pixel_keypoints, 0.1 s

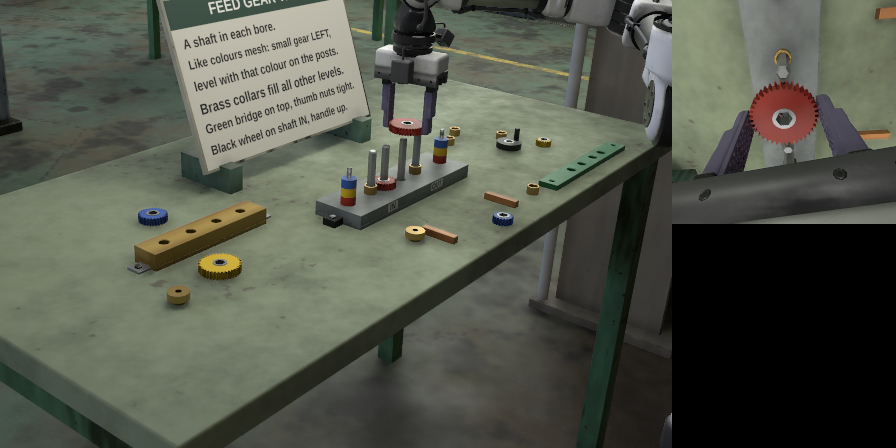R 119 -168 1516, -4 91 41, 87 23 -44, 60. Base. Camera 1411, 4 -91 -41

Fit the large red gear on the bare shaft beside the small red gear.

R573251497547351497588364498 B500500500
